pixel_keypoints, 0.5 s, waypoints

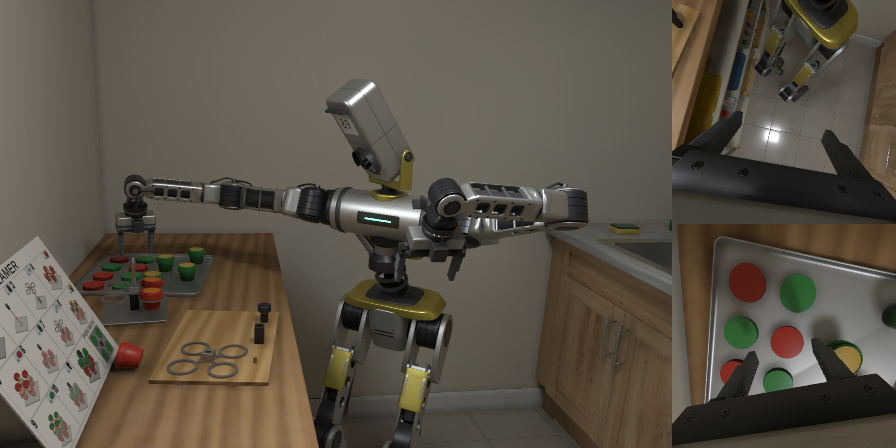R -620 80 1789, -11 92 38, 88 -9 47, 74. L 193 110 1251, -11 77 62, 99 0 17, 110. Base. Camera 607, 4 -97 -24

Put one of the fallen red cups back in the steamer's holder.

R301490502288544504316541501 L599511500 B500500500
